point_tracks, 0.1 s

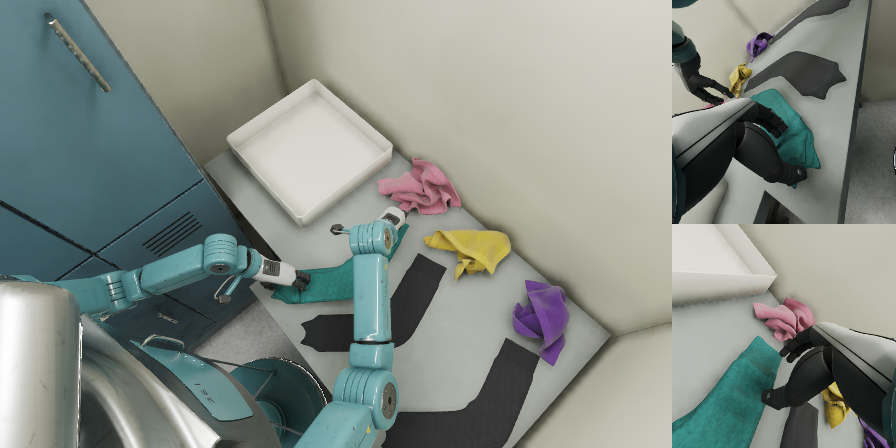R 129 27 949, 7 43 90, 57 -76 31, 60, tips 15 9 124, 21 84 125, 4 84 125. L -125 158 959, 7 43 90, -100 3 6, 61, tips 15 -9 125, 22 -85 126, 4 -85 125. Base. Camera 1744, -7 -43 -90
0: (389.4, 212.2, 0.841)
1: (378.0, 246.4, 0.936)
2: (394.9, 222.0, 0.961)
3: (0.015, 0.009, 0.124)
4: (0.021, 0.084, 0.125)
5: (0.004, 0.084, 0.125)
10: (275.8, 270.6, 0.851)
11: (269.7, 285.8, 0.962)
12: (301.6, 285.3, 0.957)
13: (0.015, -0.009, 0.125)
14: (0.022, -0.085, 0.126)
15: (0.004, -0.085, 0.125)
base: (0.000, 0.000, 0.000)

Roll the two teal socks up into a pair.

0: (389.8, 212.9, 0.840)
1: (378.3, 247.1, 0.935)
2: (395.3, 222.6, 0.960)
3: (0.015, 0.010, 0.124)
5: (0.004, 0.085, 0.125)
10: (275.8, 270.6, 0.852)
11: (269.7, 285.8, 0.962)
12: (301.6, 285.3, 0.957)
14: (0.021, -0.085, 0.125)
